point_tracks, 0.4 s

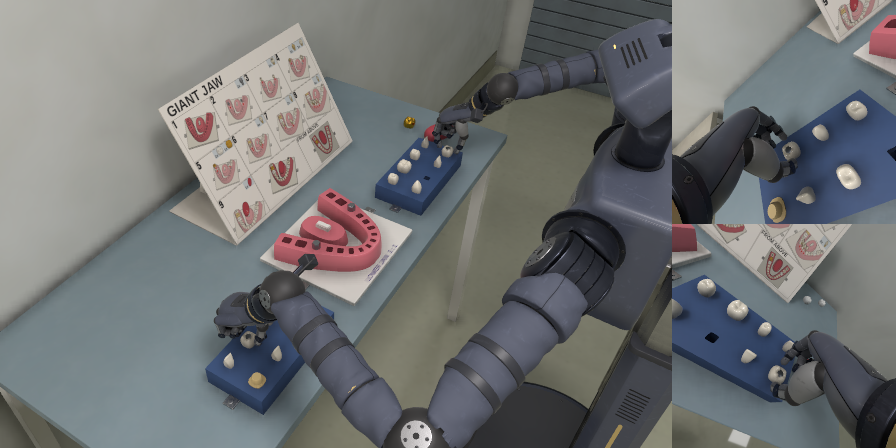R 292 -202 1627, -1 74 67, -85 -36 38, 18, tips 15 24 125, 15 71 126, 6 44 74, -10 40 66, -21 39 60. L -167 207 1176, -1 74 68, 85 36 -39, 20, tips 15 -23 124, 16 -72 125, 6 -44 74, -10 -41 66, -21 -39 60. Base. Camera 1020, 1 -74 -68
0: (453.6, 105.5, 1.546)
1: (454.0, 147.7, 1.620)
2: (440.5, 143.0, 1.634)
3: (0.015, 0.024, 0.125)
4: (0.015, 0.071, 0.126)
5: (0.006, 0.044, 0.074)
6: (-0.010, 0.040, 0.066)
7: (-0.021, 0.039, 0.060)
10: (240.4, 290.7, 1.095)
11: (254.9, 337.6, 1.168)
12: (238.2, 328.5, 1.184)
13: (0.015, -0.023, 0.124)
14: (0.016, -0.072, 0.125)
15: (0.006, -0.044, 0.074)
16: (-0.010, -0.041, 0.066)
17: (-0.021, -0.039, 0.060)
base: (0.000, 0.000, 0.000)

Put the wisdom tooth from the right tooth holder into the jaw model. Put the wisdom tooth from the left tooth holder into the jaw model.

0: (453.3, 108.8, 1.553)
1: (450.5, 149.5, 1.630)
2: (443.5, 147.1, 1.638)
3: (0.015, 0.029, 0.124)
4: (0.015, 0.066, 0.125)
5: (0.006, 0.044, 0.073)
6: (-0.010, 0.040, 0.065)
7: (-0.021, 0.039, 0.059)
10: (241.2, 294.4, 1.101)
11: (253.6, 339.7, 1.176)
12: (240.9, 332.8, 1.188)
13: (0.015, -0.030, 0.124)
14: (0.016, -0.067, 0.125)
